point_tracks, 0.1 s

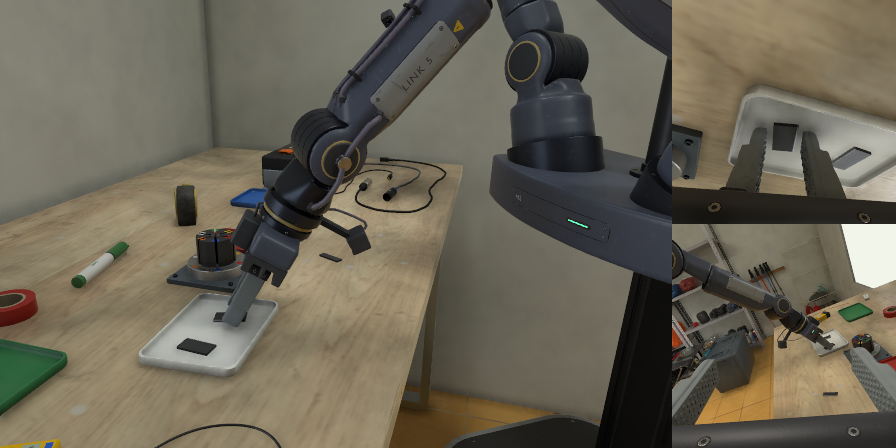R 95 -292 954, -30 38 -88, -91 17 38, 110. L -119 100 619, -50 82 28, 3 34 -94, 28. Camera 319, 1 -94 -33
0: (399.0, 58.9, 1.059)
1: (420.6, 54.9, 0.929)
2: (354.2, 74.9, 0.979)
10: (282.5, 224.0, 0.586)
11: (232.6, 316.1, 0.597)
12: (238.9, 296.4, 0.642)

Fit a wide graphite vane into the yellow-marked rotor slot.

0: (399.0, 58.8, 1.059)
1: (420.6, 54.9, 0.929)
2: (354.1, 74.9, 0.979)
10: (282.6, 225.3, 0.586)
11: (233.0, 316.3, 0.599)
12: (238.9, 298.3, 0.641)
